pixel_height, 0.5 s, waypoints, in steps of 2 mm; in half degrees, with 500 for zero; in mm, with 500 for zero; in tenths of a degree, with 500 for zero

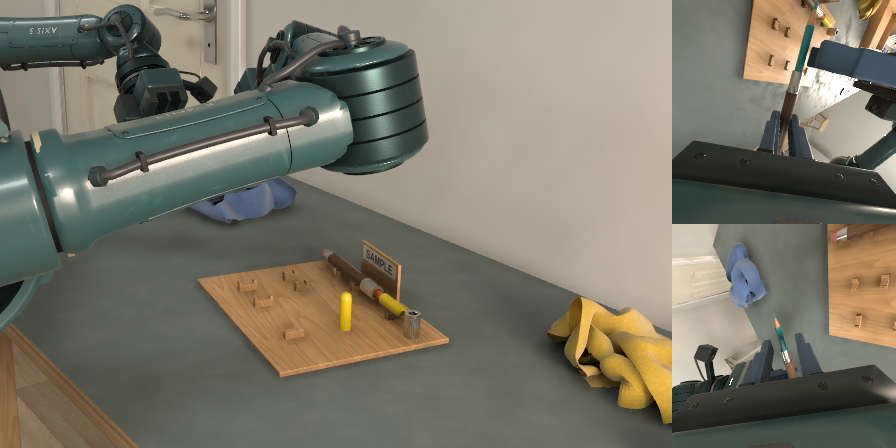R -99 298 1065, -36 72 59, 34 69 -64, 32. L -178 312 1040, 36 71 -61, 36 -71 -61, 13. Base. Camera 1226, 1 33 94, 100 -3 0

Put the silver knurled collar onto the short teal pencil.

R314186463456543508500 L175178457500500500487 B500500500
